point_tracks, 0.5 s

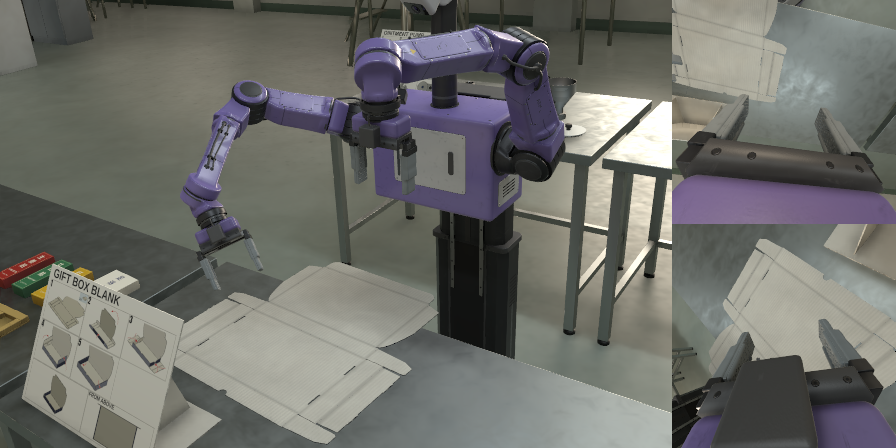R -218 114 1594, 42 89 -17, -90 43 0, 94. L 87 -78 1304, 8 89 44, 79 22 -58, 94. Base. Camera 1776, -8 -89 -44
0: (214.9, 226.0, 1.615)
1: (259.5, 263.5, 1.594)
2: (212.8, 285.5, 1.594)
10: (379.8, 115.8, 1.251)
11: (409.9, 185.5, 1.271)
12: (357.7, 174.0, 1.337)
base: (0.000, 0.000, 0.000)

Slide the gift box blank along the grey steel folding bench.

0: (203.9, 229.2, 1.652)
1: (244.0, 270.2, 1.679)
2: (197.2, 283.8, 1.682)
10: (379.9, 115.8, 1.251)
11: (410.0, 185.5, 1.271)
12: (357.8, 174.0, 1.337)
